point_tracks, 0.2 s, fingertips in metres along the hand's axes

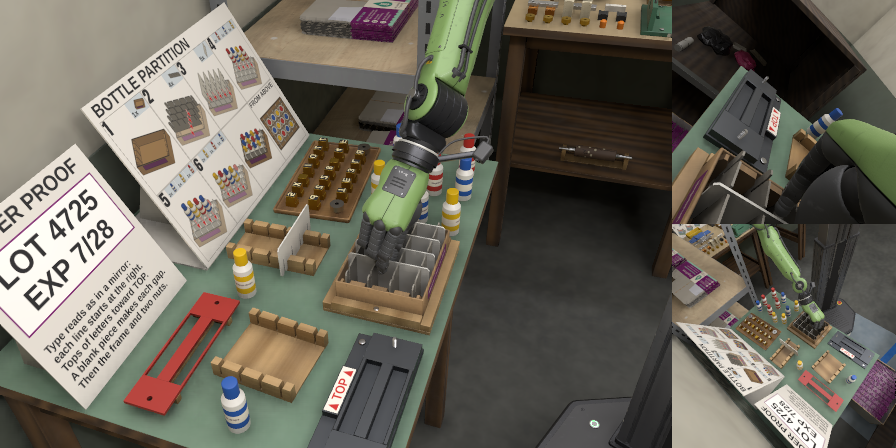R 73 51 930, -14 80 58, -48 46 -75, 4, tips 15 33 125, 16 61 125, 7 43 74, -10 41 66. Base. Camera 688, -5 -78 -62
0: (403.0, 188.8, 0.861)
1: (389.9, 254.9, 0.940)
2: (382.5, 263.5, 0.921)
3 thumb: (0.015, 0.033, 0.125)
4 index: (0.016, 0.061, 0.125)
5 middle: (0.007, 0.043, 0.074)
6 ring: (-0.010, 0.041, 0.066)
base: (0.000, 0.000, 0.000)

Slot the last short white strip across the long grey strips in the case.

0: (400.7, 186.5, 0.851)
1: (389.6, 251.0, 0.934)
2: (380.9, 259.6, 0.917)
3 thumb: (0.015, 0.032, 0.125)
4 index: (0.016, 0.060, 0.125)
